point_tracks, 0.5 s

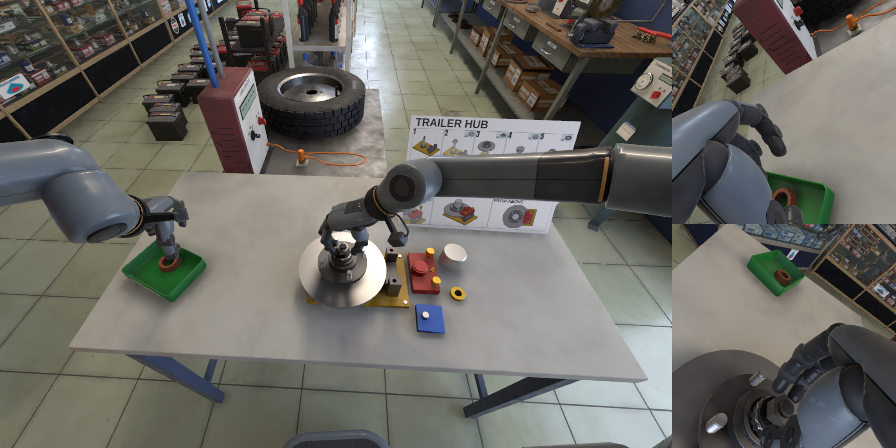R 17 51 604, -1 66 76, -96 -21 17, 31, tips 16 24 123, 26 70 124, 6 72 125, -13 42 60. L -320 29 564, 0 65 76, 29 73 -62, 29, tips 18 -16 108, 27 -78 109, 6 -44 75, -13 -40 66. Head -2 49. Camera 1480, 0 -66 -75
0: (344.6, 208.3, 0.514)
1: (354.1, 249.4, 0.600)
2: (331.5, 244.1, 0.609)
3: (0.016, 0.024, 0.123)
4: (0.026, 0.070, 0.124)
5: (0.006, 0.072, 0.125)
6: (-0.013, 0.042, 0.060)
10: (147.0, 193.8, 0.473)
11: (176.4, 246.5, 0.548)
12: (177.8, 228.2, 0.579)
13: (0.018, -0.016, 0.108)
14: (0.027, -0.078, 0.109)
15: (0.006, -0.044, 0.075)
16: (-0.013, -0.040, 0.066)
head: (-0.037, 0.851)

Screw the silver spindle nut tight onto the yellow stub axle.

0: (345.4, 207.4, 0.517)
1: (355.5, 243.3, 0.612)
2: (331.8, 248.5, 0.603)
3: (0.016, 0.022, 0.123)
4: (0.025, 0.072, 0.124)
5: (0.006, 0.072, 0.124)
6: (-0.013, 0.041, 0.066)
10: (146.9, 193.9, 0.473)
11: (176.2, 246.6, 0.548)
12: (177.7, 228.3, 0.579)
13: (0.018, -0.015, 0.108)
